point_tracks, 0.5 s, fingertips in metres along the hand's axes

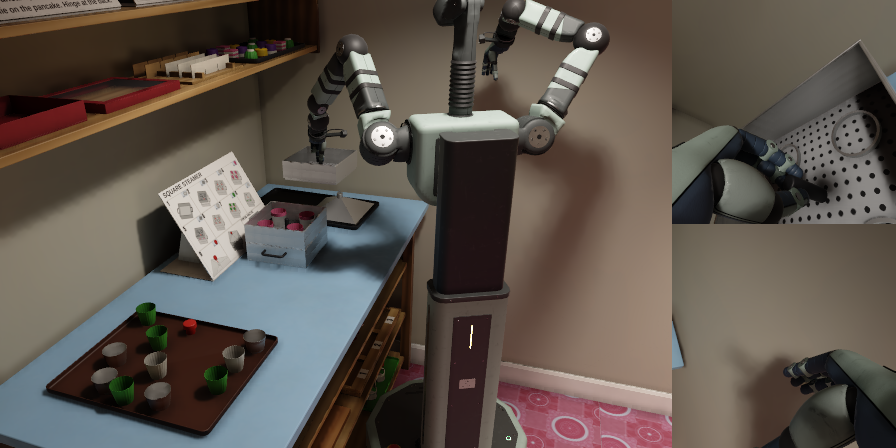R 495 -479 1853, 2 91 40, -10 -40 91, 81, tips 13 -10 103, 18 89 104, 3 90 105, -11 90 102. L -54 -226 2035, 1 89 46, 13 45 -88, 6, tips 12 -31 104, 20 -50 105, 5 -48 105, -9 -36 47. Base. Camera 863, -3 -91 -42
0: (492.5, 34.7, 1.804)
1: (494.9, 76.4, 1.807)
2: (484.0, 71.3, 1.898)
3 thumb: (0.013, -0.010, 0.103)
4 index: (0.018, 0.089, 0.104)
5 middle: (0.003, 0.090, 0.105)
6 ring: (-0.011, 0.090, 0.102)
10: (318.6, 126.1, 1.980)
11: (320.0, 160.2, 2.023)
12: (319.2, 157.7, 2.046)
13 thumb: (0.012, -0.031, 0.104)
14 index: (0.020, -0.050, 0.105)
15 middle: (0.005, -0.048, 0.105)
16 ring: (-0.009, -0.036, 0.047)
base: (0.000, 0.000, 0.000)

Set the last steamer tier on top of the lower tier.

0: (492.9, 34.5, 1.801)
1: (495.2, 76.3, 1.804)
2: (484.3, 71.1, 1.896)
10: (318.6, 125.6, 1.977)
11: (319.9, 159.5, 2.023)
12: (319.3, 157.5, 2.041)
13 thumb: (0.014, -0.044, 0.099)
14 index: (0.018, -0.043, 0.103)
15 middle: (0.004, -0.043, 0.102)
base: (-0.018, 0.012, 0.020)
